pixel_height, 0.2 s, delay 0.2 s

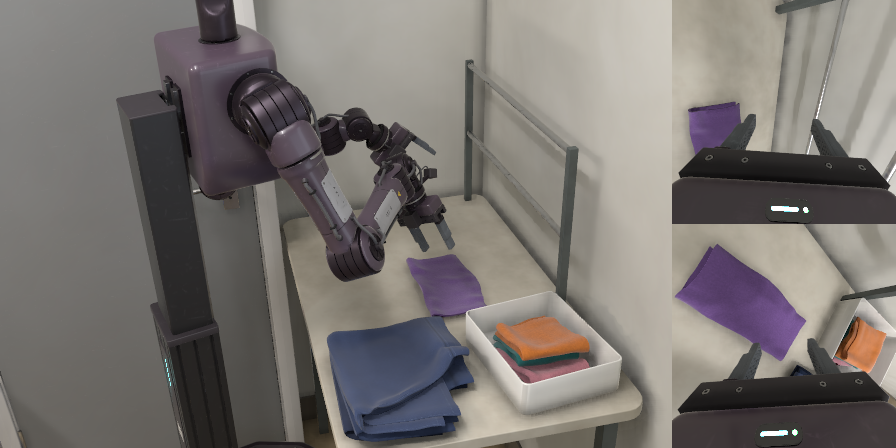R 174 925 1592, 41 91 -9, 72 -38 -58, 66. L 158 822 1822, 74 65 19, 63 -76 16, 80. Base. Camera 1081, -3 47 88, 100 7 0

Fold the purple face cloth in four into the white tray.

R439248133510528514500 L421158268500500500500 B500500500
